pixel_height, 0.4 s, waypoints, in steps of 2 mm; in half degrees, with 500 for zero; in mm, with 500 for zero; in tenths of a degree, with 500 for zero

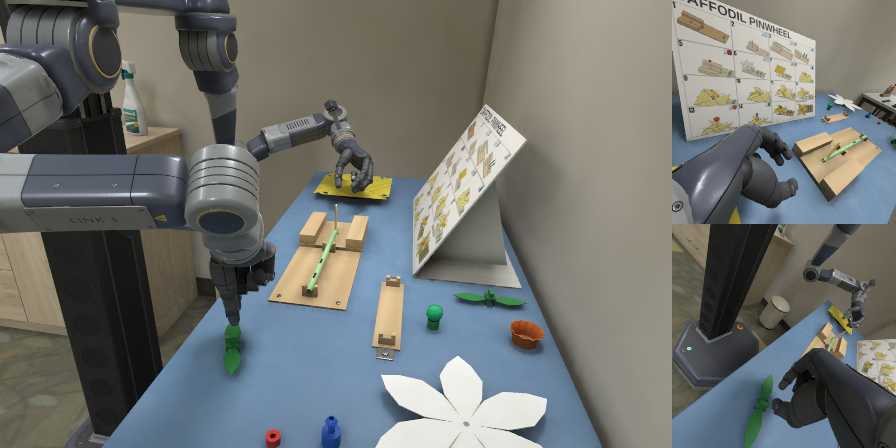R -129 342 495, 0 100 -1, -10 1 99, 5, tips 15 32 124, 16 61 125, 6 44 75, -10 40 66, -21 39 60. L 36 326 1007, -33 62 -71, -91 0 42, 26, tips 15 -26 125, 24 -68 125, 6 -67 125, -10 -41 66, -21 -39 60. Base. Camera 1182, 1 39 92, 100 -3 0

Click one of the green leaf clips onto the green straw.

R228314419501490500501t500500500i500501500m500500500r500501500l500500500 L346183428500500500499t500500500i500500500r500500500l500500500 B500500500
